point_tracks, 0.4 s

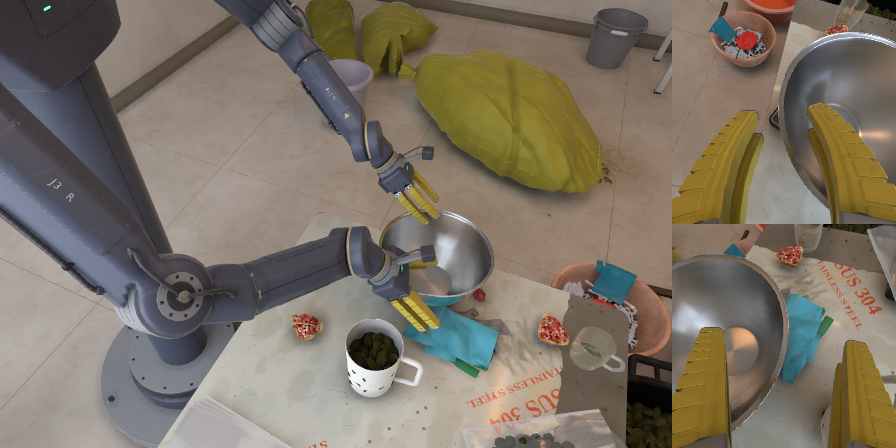R 199 147 959, 72 41 56, -8 85 -53, 110. L 234 -35 1130, 68 65 34, -15 58 -80, 51. Camera 979, 0 -68 -73
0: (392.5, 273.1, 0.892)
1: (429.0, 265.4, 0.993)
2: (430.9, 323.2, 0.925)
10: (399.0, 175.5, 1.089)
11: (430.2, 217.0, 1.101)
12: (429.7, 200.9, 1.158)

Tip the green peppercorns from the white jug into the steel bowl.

0: (354.9, 267.1, 0.840)
1: (398.3, 260.7, 0.940)
2: (399.1, 320.6, 0.867)
10: (399.1, 143.0, 1.060)
11: (433.2, 183.5, 1.078)
12: (429.7, 168.8, 1.135)
